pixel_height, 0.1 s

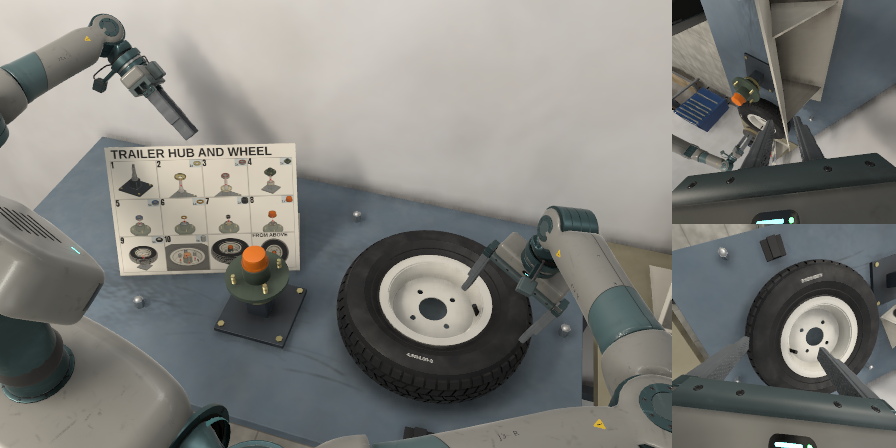R 306 900 649, -19 97 14, -70 -23 68, 128. L -319 796 1048, 63 68 -37, -5 51 86, 37. Base. Camera 1086, 0 72 69, 100 -1 0

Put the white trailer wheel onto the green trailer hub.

R516322157505488500500 L188131290 B500500500
